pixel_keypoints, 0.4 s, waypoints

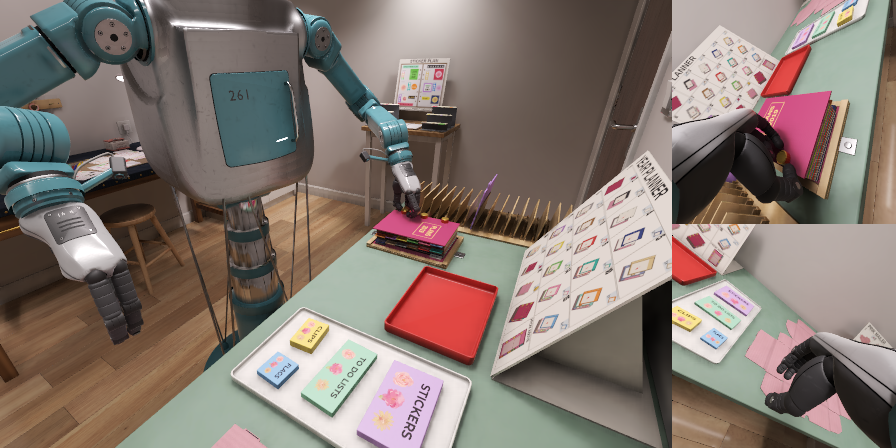R -253 109 393, 2 90 44, 72 29 -63, 33, tips 15 23 124, 21 71 125, 4 71 125. L 185 -24 903, 3 89 45, -38 -41 83, 16, tips 16 -25 107, 17 -68 108, 6 -42 69. Base. Camera 427, -2 -90 -44

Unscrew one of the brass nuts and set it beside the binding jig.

R249500500277621503293655496t500500500i500500500m500500500 L571420501569482497567488504t500499500i500500500m500499505 B500500500
